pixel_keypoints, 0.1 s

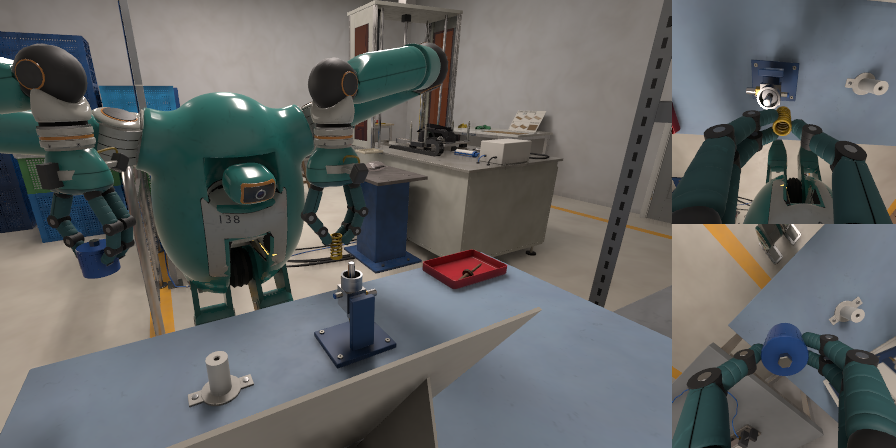R -349 38 519, 1 94 33, 97 6 -22, 39, tips 0 -29 145, 12 27 146, -12 28 146. L -1 18 595, 1 94 33, -89 16 -43, 12, tips 0 16 145, 12 -15 146, -12 -13 146. Base. Camera 424, -1 -94 -33

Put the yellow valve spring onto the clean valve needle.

R241414500249535497275538502t500523492i500483495m500481494 L511409501507516506517513497t500493498i500506498m500506498
